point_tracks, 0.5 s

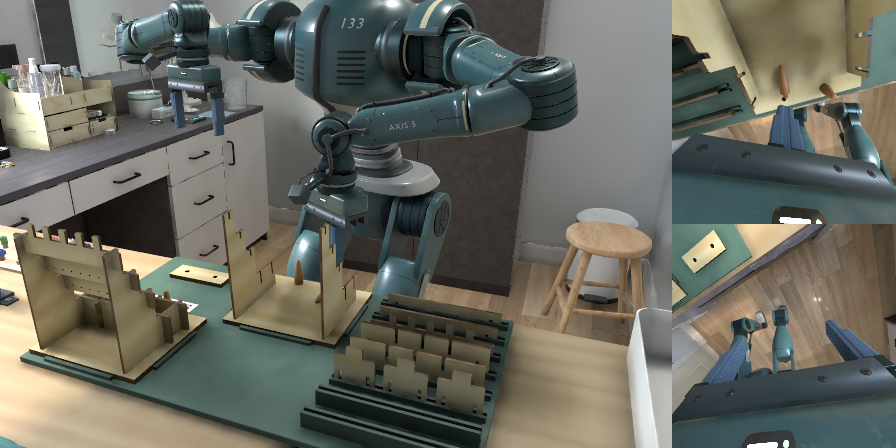R -281 -201 1157, 0 93 37, -79 -22 57, 110. L -1 56 940, 0 93 37, -61 -29 74, 0. Base. Camera 487, -1 -93 -38
0: (192.1, 64.1, 1.113)
1: (219.3, 128.8, 1.120)
2: (177.7, 120.8, 1.194)
10: (334.3, 187.8, 0.896)
11: (330.6, 254.5, 0.948)
12: (337.9, 258.6, 0.933)
base: (0.000, 0.000, 0.000)

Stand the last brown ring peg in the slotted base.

0: (192.1, 64.1, 1.112)
1: (219.3, 128.9, 1.120)
2: (177.7, 120.9, 1.194)
10: (334.4, 194.6, 0.901)
11: (330.6, 260.7, 0.952)
12: (338.0, 264.9, 0.937)
